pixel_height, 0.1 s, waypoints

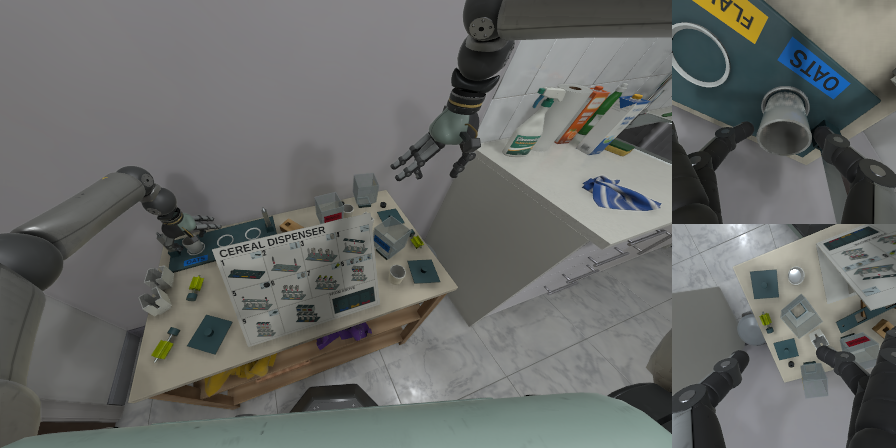R 243 320 452, 0 100 0, -100 0 -6, 68, tips 0 -45 145, 23 99 133, 0 40 146, -23 99 133. L -526 646 494, -17 97 16, -64 1 -77, 60, tips 0 40 145, 23 -102 129, 0 -38 147, -23 -102 129. Base. Head -3 48. Camera 709, 0 75 67, 100 0 0

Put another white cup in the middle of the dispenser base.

R435173387500497501501t500502499i500502498m500501500r500502498 L189239069500500500501t500500500i500501501m500500500r500500501 B500500500 E500499
